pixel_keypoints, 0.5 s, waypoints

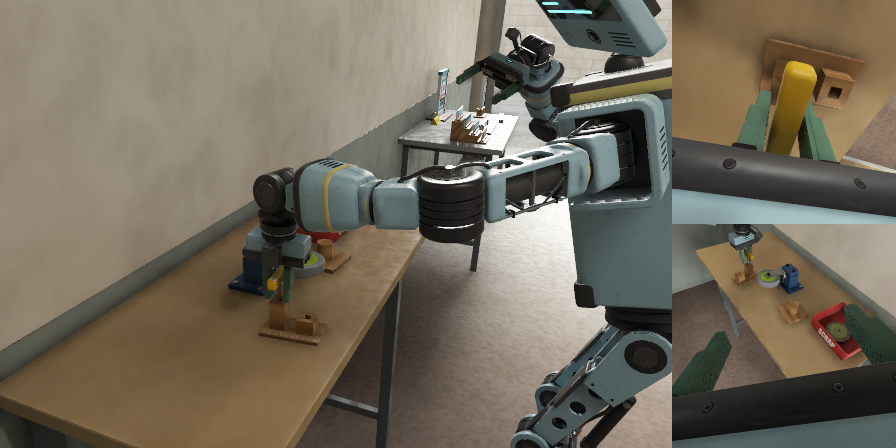R 354 -337 1320, -80 54 -28, -58 -56 59, 110. L -111 132 1011, -6 92 39, 96 15 -23, 26. Base. Camera 593, 3 -93 -38

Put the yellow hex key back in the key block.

R674265500 L442497490459589488424579493 B500500500
